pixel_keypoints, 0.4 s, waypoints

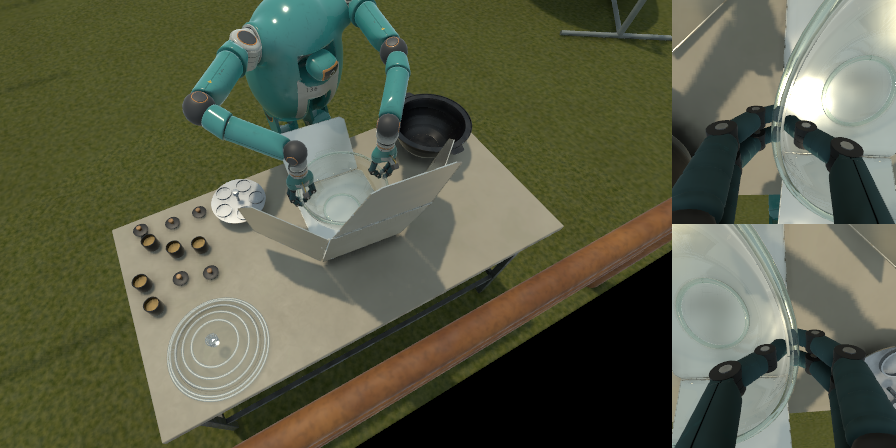R -112 -84 1265, 3 53 85, -93 34 -18, 0, tips 0 -4 144, 12 10 146, -12 10 146. L 163 -179 1323, 1 52 85, -92 33 -20, 0, tips 0 7 144, 12 -8 146, -12 -8 146. Base. Camera 1185, 0 -52 -85

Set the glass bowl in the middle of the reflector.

R463430500470460501462464499t500495500i500505500m500505500 L547391500540426500547422501t500505500i500495500m500495500 B500500500
